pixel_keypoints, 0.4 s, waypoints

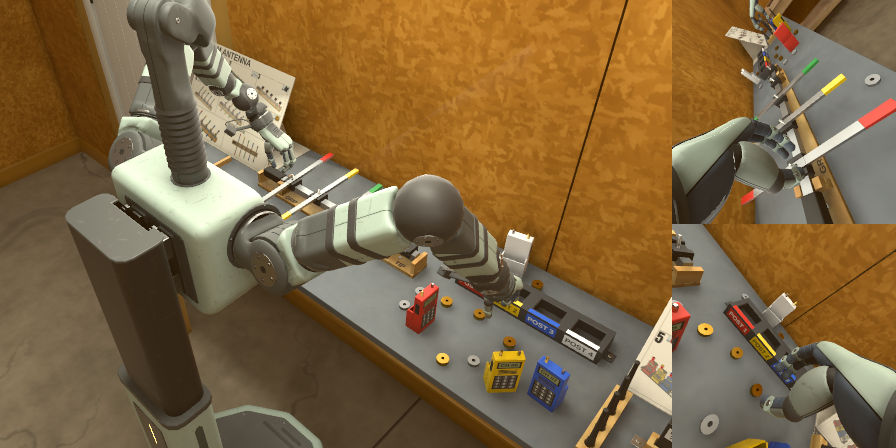R 317 164 1177, 2 76 65, 67 -50 56, 33, tips 13 17 104, 20 62 105, 5 62 105, -8 34 55. L -151 -155 1587, 0 75 66, -89 -30 34, 21, tips 12 -22 105, 20 -56 105, 6 -56 105, -8 -33 55. Base. Camera 1031, -2 -76 -65

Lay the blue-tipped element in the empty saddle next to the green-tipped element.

R667557500650631501663611498t500500500i500500500m500501500r500500500 L409347529406404522421402533t500500500i500500500m500500500r500500499 B500500500
